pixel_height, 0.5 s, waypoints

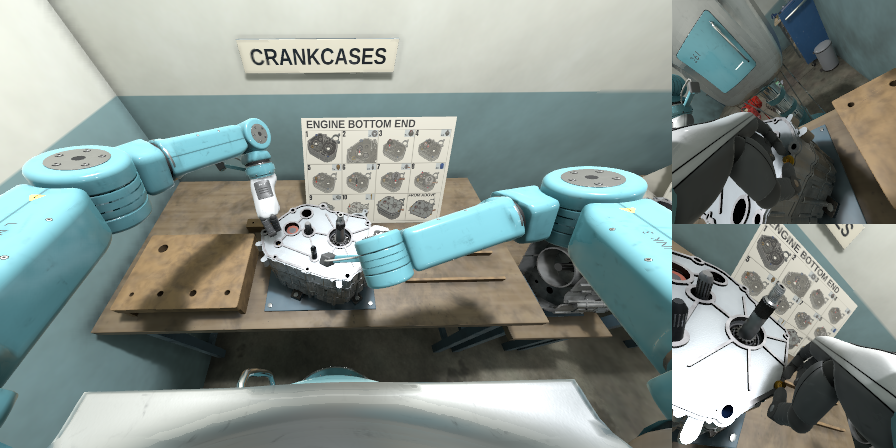R 84 471 258, 0 100 0, 31 0 95, 7, tips 17 31 106, 18 63 108, 7 44 68. L -167 471 353, -1 100 0, -37 -1 93, 7, tips 18 -31 107, 18 -63 108, 6 -44 71. Base. Camera 653, 0 79 61, 100 0 0

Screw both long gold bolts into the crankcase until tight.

R369258182499376499501t500500500i499500500m500500502 L271225182500375499501t500500500i500501500m500500503 B500499500
